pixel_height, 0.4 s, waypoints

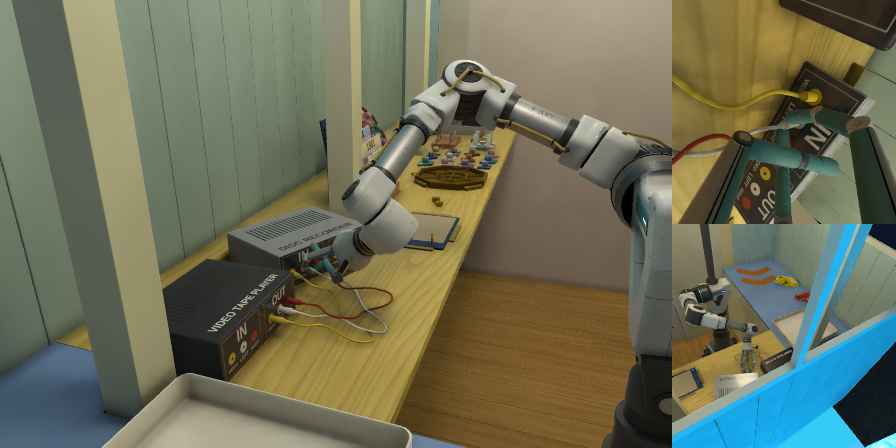R -63 517 1060, -52 59 61, -38 -81 45, 36, tips 0 52 156, 9 3 198, -10 4 200. Camera 553, -1 36 93, 100 3 0

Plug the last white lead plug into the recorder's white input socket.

R311270037501502500484t500500501i492499498m507501499
